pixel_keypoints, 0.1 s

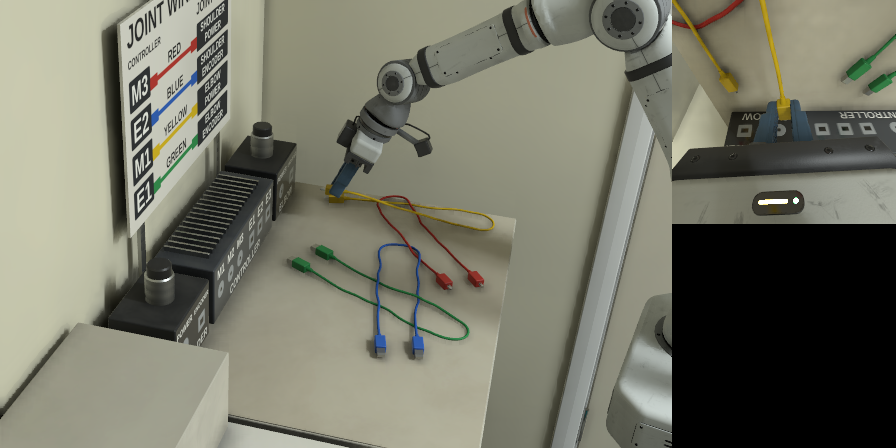R 4 -65 1686, -48 73 49, -12 49 -86, 15. Camera 868, 6 -86 -50

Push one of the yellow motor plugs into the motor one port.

R530355465496434463495442471
